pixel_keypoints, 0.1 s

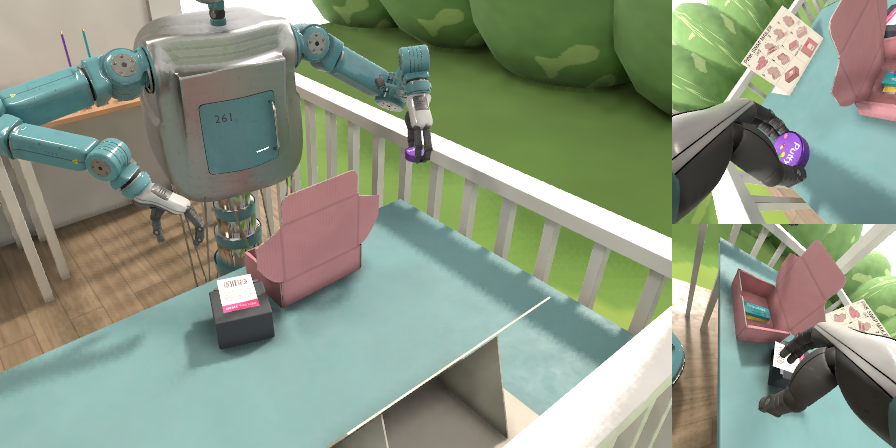R -344 28 1229, 2 84 55, 100 2 -7, 66, tips 15 6 125, 21 87 126, 4 88 126. L 197 -178 1382, 1 84 55, -19 -54 82, 51, tips 15 -14 124, 22 -80 125, 4 -80 125. Base. Camera 1628, -2 -84 -55

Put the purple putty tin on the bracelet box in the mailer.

R333447500323517500364519500t500499500i500500500m500500500 L581322500575384496582398504t501481497i499511498m500506499 B482479544
